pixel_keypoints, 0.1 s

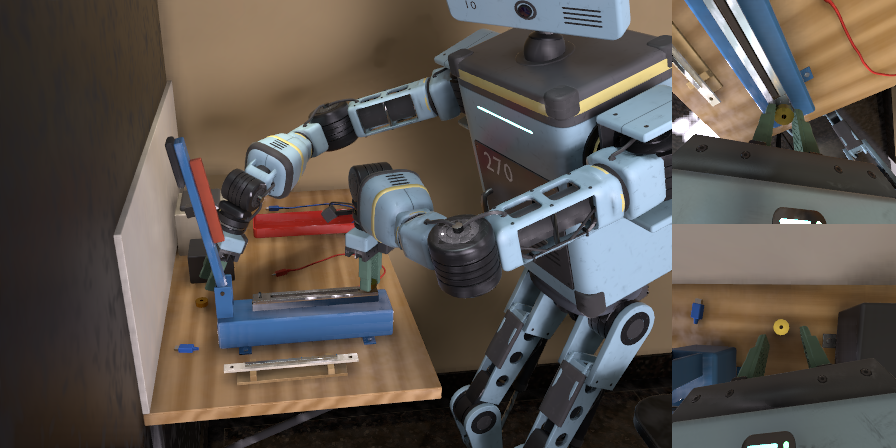R -268 116 1497, -39 89 25, -37 -40 84, 44. L 67 111 1391, 1 90 44, 55 -37 75, 24. Base. Camera 811, -1 -90 -44

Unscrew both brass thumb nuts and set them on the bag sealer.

R393505500376591500369570500 L534499500536578493530584506 B500500500
